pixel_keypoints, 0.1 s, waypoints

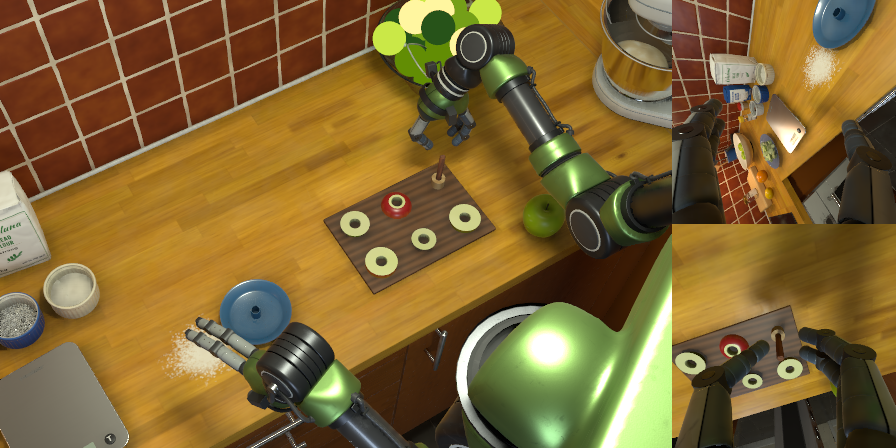R 193 -156 1648, 8 49 87, 95 -31 9, 32, tips 0 -25 145, 12 24 147, -12 24 147. L -157 204 1311, -64 -7 77, 49 72 48, 126, tips 0 75 145, 12 -74 147, -12 -74 147. Camera 1443, 1 -52 -85

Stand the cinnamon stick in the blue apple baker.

R611321493592386492618380492t500500500i500500500m500500500 L439730499419754499363656500i500500500m500500500
